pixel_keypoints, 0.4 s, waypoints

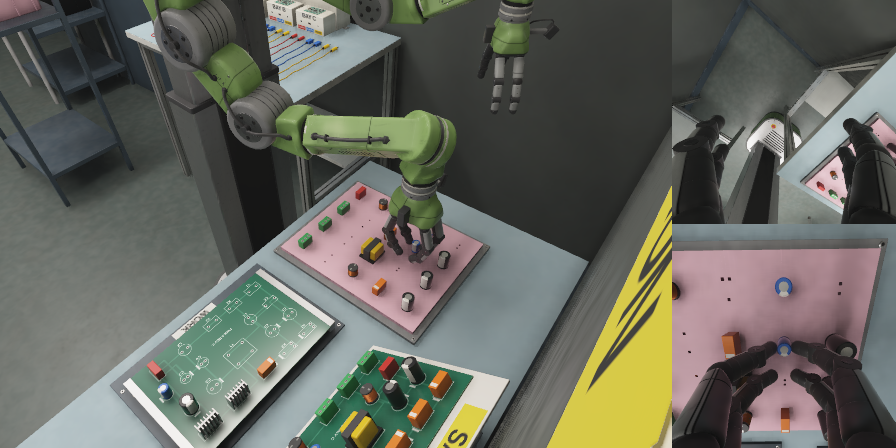R 147 46 873, 3 70 71, 78 43 -46, 14, tips 18 -14 147, 18 16 147, -18 15 147, -18 -15 146. L 345 -290 960, 3 70 71, -5 71 -70, 126, tips 18 74 147, 18 -74 147, -18 -74 147, -18 74 147. Base. Camera 682, -3 -70 -71

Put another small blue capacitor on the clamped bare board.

R580466499568529498580539501t500501499i500500500m500492500r500507500 L672214500666325500652274500 B500500500
